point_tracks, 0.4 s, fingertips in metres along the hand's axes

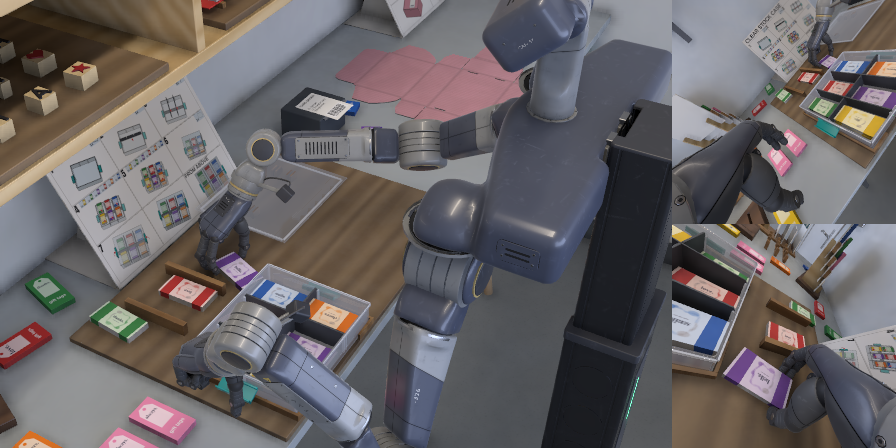R -212 70 1790, 0 78 62, -77 40 -50, 51, tips 15 14 124, 24 79 125, 6 79 125, -10 41 66, -22 40 59. L -170 242 1331, 0 79 62, 65 47 -60, 69, tips 14 -5 124, 24 -89 125, 6 -89 125, -9 -41 66, -21 -39 60. Base. Camera 1188, 0 -79 -62
0: (221.6, 210.3, 1.715)
1: (241.3, 251.3, 1.807)
2: (211.4, 266.5, 1.772)
3 thumb: (0.015, 0.014, 0.124)
4 index: (0.024, 0.079, 0.125)
5 middle: (0.006, 0.079, 0.125)
6 ring: (-0.010, 0.041, 0.066)
7 little: (-0.022, 0.040, 0.059)
10: (211.0, 330.7, 1.257)
11: (235.7, 407.9, 1.305)
12: (200.7, 372.2, 1.358)
13 thumb: (0.014, -0.005, 0.124)
14 index: (0.024, -0.089, 0.125)
15 middle: (0.006, -0.089, 0.125)
16 ring: (-0.009, -0.041, 0.066)
17 little: (-0.021, -0.039, 0.060)
base: (0.000, 0.000, 0.000)

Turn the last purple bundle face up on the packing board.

0: (221.5, 210.3, 1.715)
1: (237.2, 253.4, 1.802)
2: (215.2, 264.5, 1.776)
3 thumb: (0.015, 0.025, 0.124)
4 index: (0.024, 0.073, 0.125)
5 middle: (0.006, 0.073, 0.124)
6 ring: (-0.010, 0.041, 0.063)
7 little: (-0.021, 0.040, 0.056)
10: (211.1, 330.7, 1.257)
11: (235.8, 407.9, 1.304)
12: (200.8, 372.1, 1.358)
13 thumb: (0.015, -0.005, 0.124)
16 ring: (-0.009, -0.041, 0.065)
17 little: (-0.021, -0.039, 0.059)
